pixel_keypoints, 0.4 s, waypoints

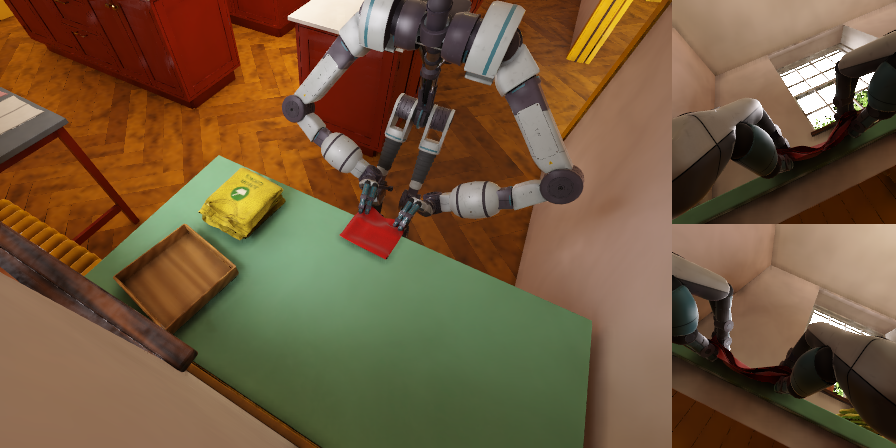R 112 -53 1221, -26 89 -38, -3 -40 -92, 0, tips 22 46 155, 30 66 156, 6 64 156. L 232 3 1185, -67 69 -26, 11 44 89, 0, tips 21 -44 154, 29 -63 155, 6 -64 155. Base. Camera 974, 2 -58 -82

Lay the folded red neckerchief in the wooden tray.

R527416335522469379520468376t502527491i499485494m501490495 L582449326559493374558493371t503477492i500515494m501507497 B500500500
